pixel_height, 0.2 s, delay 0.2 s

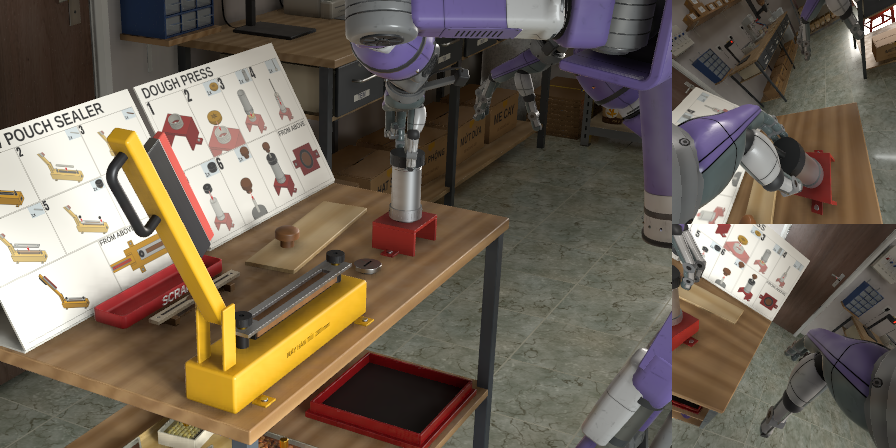R 322 563 1987, 0 100 0, -82 0 57, 96, tips 15 -12 123, 21 106 124, 4 106 125, -13 107 122. L 129 575 1800, 0 100 -1, 5 -1 -100, 64, tips 15 -7 125, 24 -86 125, 6 -86 126, -10 -40 66. Base. Camera 737, 0 36 93, 100 -1 0

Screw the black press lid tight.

R506118174500500500500 L407154162501415501500t500500500i501500500r500500500 B500500500
